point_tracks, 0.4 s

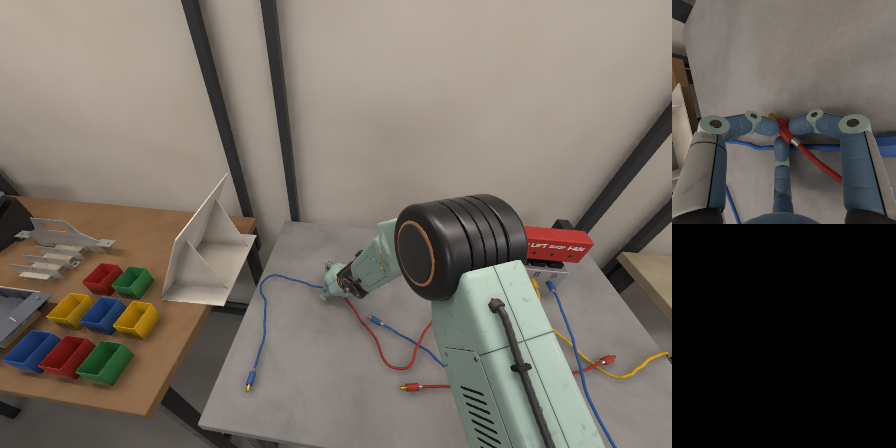R -15 179 854, -29 23 93, 37 92 -11, 15, tips 0 -15 131, 14 7 131, -14 5 131. Base. Camera 1565, 0 -75 -66
0: (342.6, 278.5, 0.743)
1: (328.3, 275.0, 0.856)
2: (332.4, 285.4, 0.852)
3: (0.000, -0.015, 0.131)
4: (0.014, 0.007, 0.131)
5: (-0.014, 0.005, 0.131)
base: (0.000, 0.000, 0.000)

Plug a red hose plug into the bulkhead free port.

0: (342.8, 273.3, 0.731)
1: (329.1, 272.6, 0.843)
2: (331.5, 278.7, 0.841)
3: (0.000, -0.010, 0.129)
4: (0.007, 0.004, 0.127)
5: (-0.006, 0.003, 0.127)
